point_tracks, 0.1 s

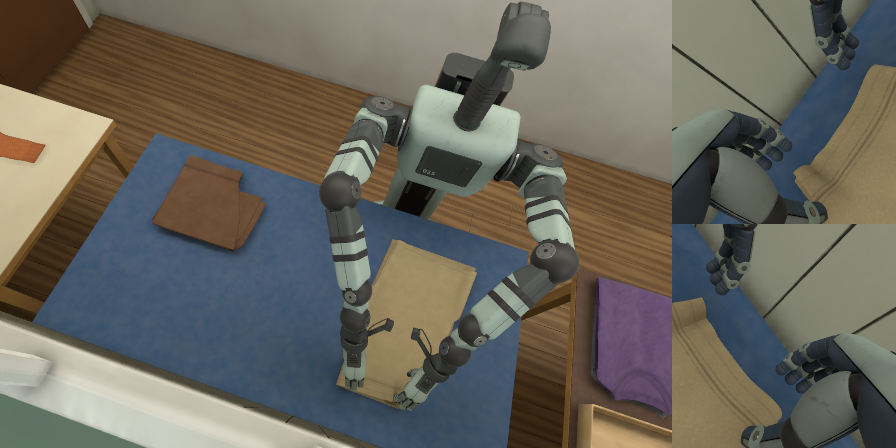R 59 381 1029, 5 44 90, -7 90 -44, 52, tips 12 7 105, 18 71 105, 4 72 105, -10 73 102. L 178 420 1021, -19 37 91, 53 -75 41, 52, tips 13 -7 104, 17 -71 105, 3 -71 105, -11 -72 102. Base. Camera 1175, 7 -42 -91
0: (357.5, 363.2, 0.921)
1: (358.1, 354.4, 1.044)
2: (356.8, 383.5, 1.013)
3: (0.012, 0.007, 0.105)
4: (0.018, 0.071, 0.105)
5: (0.004, 0.072, 0.105)
6: (-0.010, 0.073, 0.102)
10: (421.3, 385.2, 0.912)
11: (409.7, 372.3, 1.036)
12: (397.0, 397.5, 1.007)
13: (0.013, -0.007, 0.104)
14: (0.017, -0.071, 0.105)
15: (0.003, -0.071, 0.105)
16: (-0.011, -0.072, 0.102)
base: (0.000, 0.000, 0.000)

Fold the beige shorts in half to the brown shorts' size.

0: (357.0, 363.6, 0.926)
1: (357.6, 354.8, 1.049)
2: (356.3, 383.8, 1.018)
3: (0.013, 0.007, 0.105)
4: (0.018, 0.072, 0.105)
6: (-0.010, 0.072, 0.102)
10: (420.3, 385.4, 0.917)
11: (408.9, 372.5, 1.041)
12: (396.3, 397.7, 1.012)
13: (0.013, -0.008, 0.104)
